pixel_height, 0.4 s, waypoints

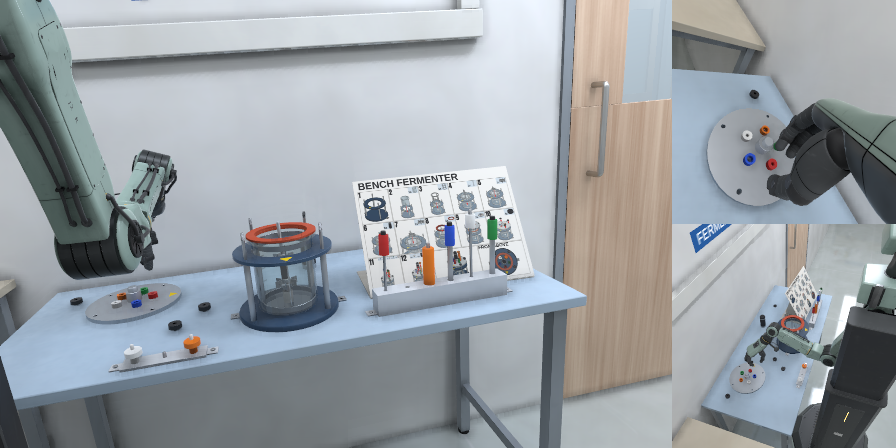R -505 312 1019, 1 100 1, -72 1 69, 37, tips 20 29 148, 31 84 150, 8 85 149, -13 48 80. Base. Camera 439, -2 24 97, 100 8 0

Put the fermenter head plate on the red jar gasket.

R128269095499481501503t500498500i500500500m500500500r500500500 B500500500
